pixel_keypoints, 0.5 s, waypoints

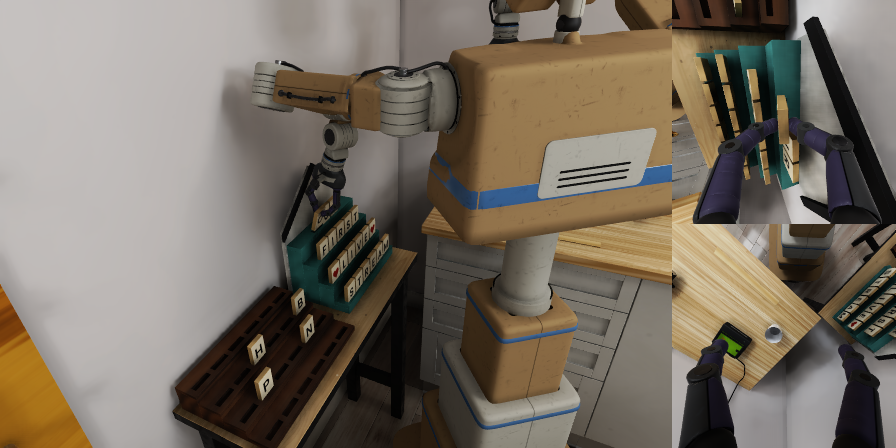R 431 -340 1187, 6 86 51, -98 14 -12, 126, tips 0 -74 146, 0 74 147. L -44 -39 1232, -23 75 62, -86 -46 24, 7, tips 0 11 146, 0 -12 146. Base. Camera 1646, -6 -86 -51

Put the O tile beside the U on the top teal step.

R665238500685304500634313500 L493425512481475511486480513t500491496i500515493 B500500500
